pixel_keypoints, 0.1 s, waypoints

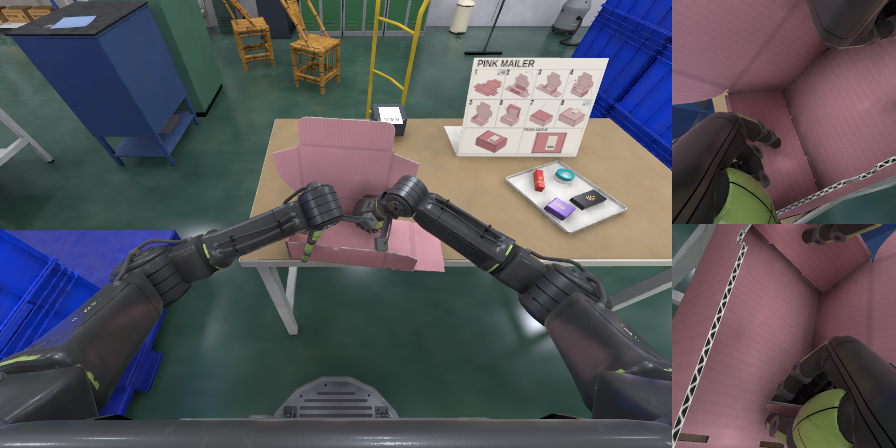R 97 13 721, 29 41 86, -87 -26 42, 1, tips 16 37 124, 20 52 122, 4 55 124, -12 56 121, -28 55 109. L -74 42 646, -29 71 64, 7 68 -73, 62, tips 15 4 124, 16 -102 124, 6 -44 74, -9 -40 66, -21 -39 59. Base. Head 0 52. Camera 1394, 0 -61 -79

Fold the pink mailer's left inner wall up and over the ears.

R526482517538513515533511510t501511497i501501500m500501501r500500500l500500500 L479468508467540512467508503t500500500i498501500m500500499r500500500l501500500 B500500500 E501500
